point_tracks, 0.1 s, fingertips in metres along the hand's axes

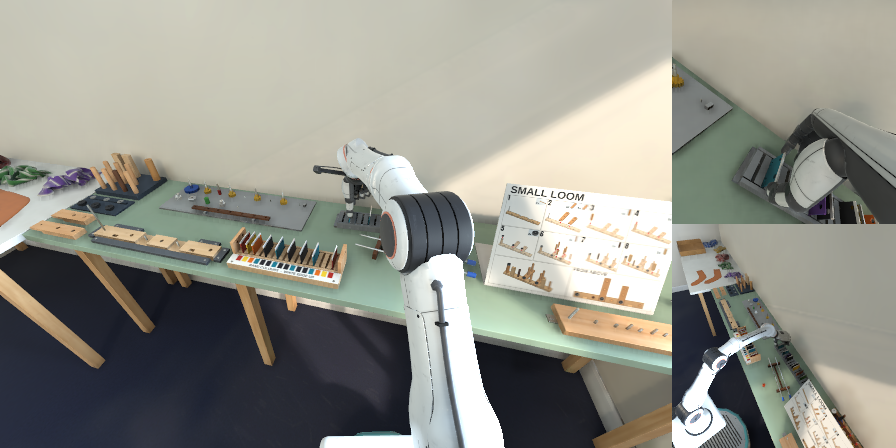R 58 -65 987, 0 77 64, 20 -62 76, 36, tips 21 26 177, 21 104 178, 9 62 105, -14 57 93, -30 55 84. Camera 643, 0 -78 -62
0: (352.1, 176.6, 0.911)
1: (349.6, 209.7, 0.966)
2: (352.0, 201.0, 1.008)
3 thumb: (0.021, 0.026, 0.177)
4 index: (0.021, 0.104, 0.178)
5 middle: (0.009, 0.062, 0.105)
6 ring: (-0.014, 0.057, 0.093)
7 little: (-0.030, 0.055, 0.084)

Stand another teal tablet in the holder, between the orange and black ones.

0: (352.3, 166.7, 0.888)
1: (350.2, 200.0, 0.949)
2: (351.9, 193.8, 0.979)
3 thumb: (0.021, 0.031, 0.176)
4 index: (0.021, 0.099, 0.177)
5 middle: (0.009, 0.062, 0.101)
6 ring: (-0.014, 0.057, 0.090)
7 little: (-0.030, 0.056, 0.081)
